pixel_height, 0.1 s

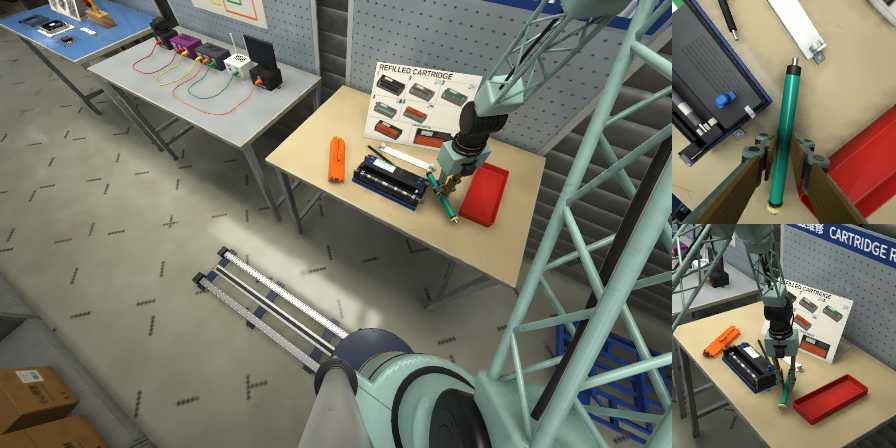R 423 720 537, 11 99 1, 97 -11 22, 23. Camera 759, 0 88 48, 100 0 0

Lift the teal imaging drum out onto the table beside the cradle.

R441193032500500500477
